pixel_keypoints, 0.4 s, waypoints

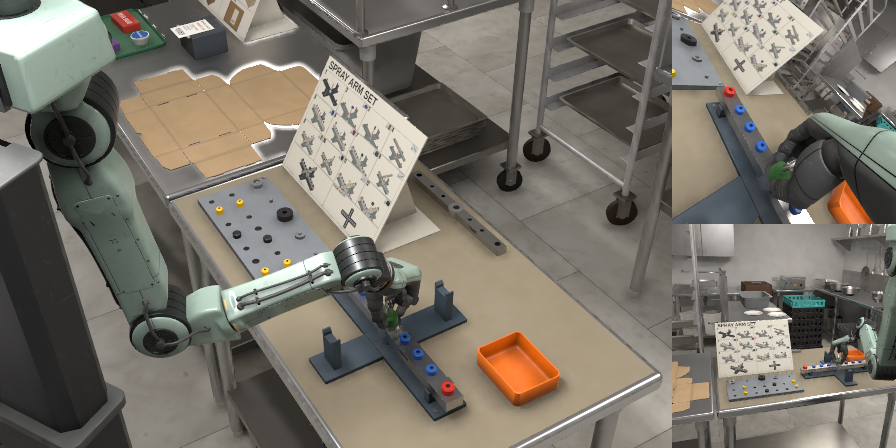R 101 170 1692, 5 78 62, 56 -54 63, 24, tips 19 34 149, 31 76 150, 7 78 150, -13 52 68. Base. Camera 1265, -4 -78 -62

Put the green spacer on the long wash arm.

R551541489545625488559601491t500495500i500506500m500506500r500500501 B500500500
